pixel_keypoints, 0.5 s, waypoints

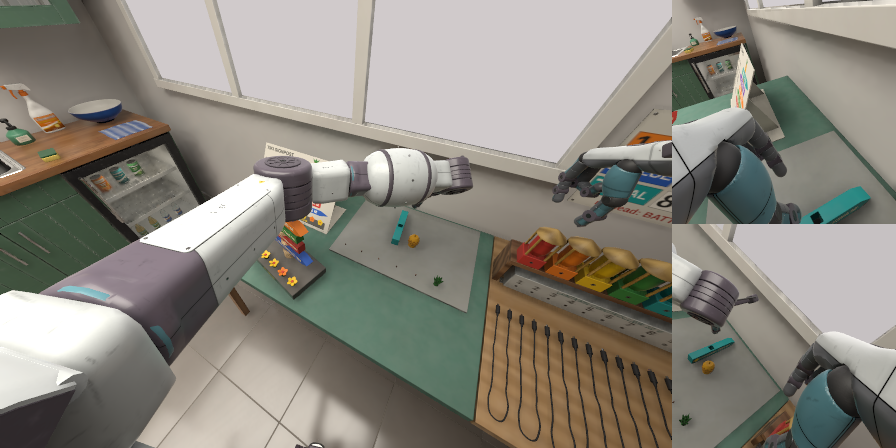R 501 -38 477, -1 71 71, 8 -70 70, 34, tips 21 20 153, 21 96 155, 9 54 93. L 267 -84 840, 18 46 87, 85 37 -38, 22, tips 21 -29 153, 23 -87 154, 8 -54 93. Base. Head 12 46. Camera 751, 0 -70 -71

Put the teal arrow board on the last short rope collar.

R784394500t501499500i500500500m500500500 L567481619570502610557497608t500500500i500500500m500500500 B500500500 E500500
